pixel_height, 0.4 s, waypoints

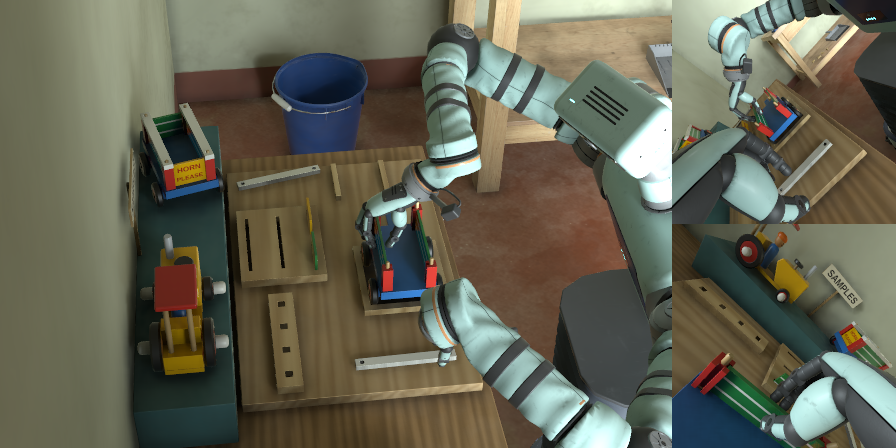R 67 1229 1346, -7 100 -1, -100 -7 2, 15, tips 13 24 105, 18 51 106, 4 52 105. L 141 1182 1067, 0 100 0, 14 0 -99, 15, tips 13 -20 104, 13 -59 105, 5 -37 62. Base. Camera 1339, 0 66 75, 100 0 0

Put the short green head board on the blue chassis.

R378232127500500500501t500501500i500503499m500500500 L438348158500500500499t500500500i499500500m500500500 B500500500
